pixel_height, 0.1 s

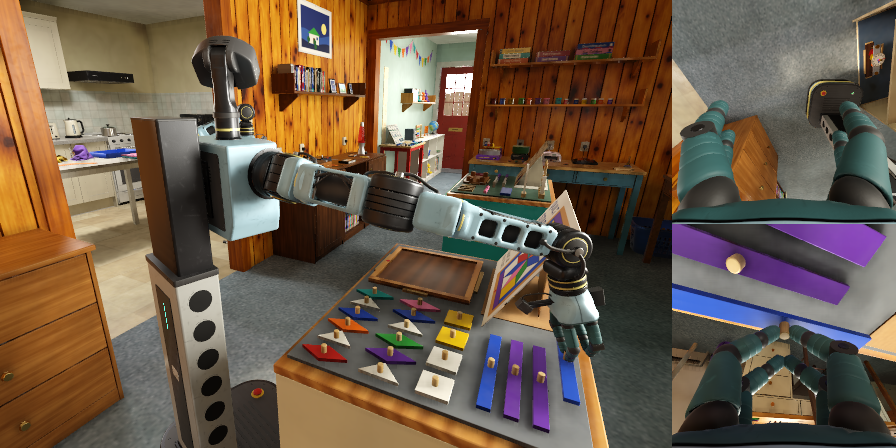R 458 440 574, 29 96 -5, 16 0 99, 7, tips 19 -11 130, 19 12 130, -19 6 129, -19 -6 129. L -360 243 1489, 0 100 0, 68 0 -74, 112, tips 19 66 131, 19 -66 131, -19 -66 131, -19 66 131. Base. Camera 504, 0 31 95, 100 0 0

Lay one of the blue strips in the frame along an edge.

R577348087500500500493t500507497i500488495m500494497r500506496 L248167261500500500500 B500500500
